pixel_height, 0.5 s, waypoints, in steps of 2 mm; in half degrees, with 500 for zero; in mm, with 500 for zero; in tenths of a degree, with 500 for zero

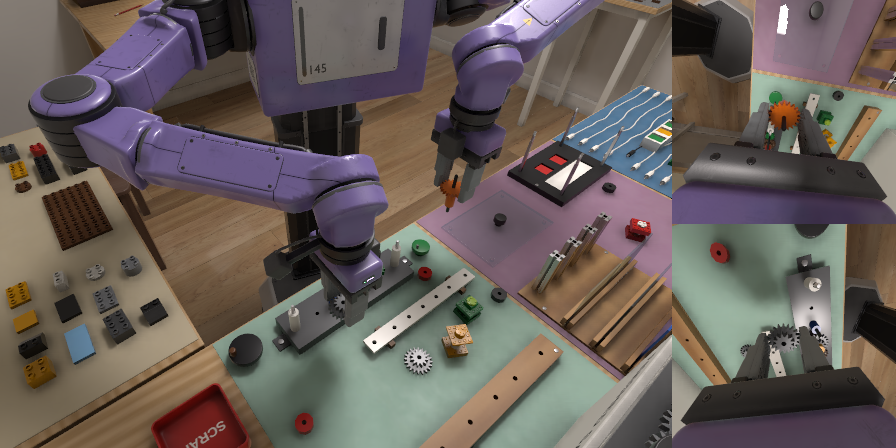R 10 500 338, 0 100 0, -58 0 82, 42. L 196 440 530, 0 100 0, 61 0 -80, 42. Base. Camera 1404, 0 71 71, 100 0 0

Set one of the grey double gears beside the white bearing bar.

R350357412499500500490 L453185482500500500490 B500500500
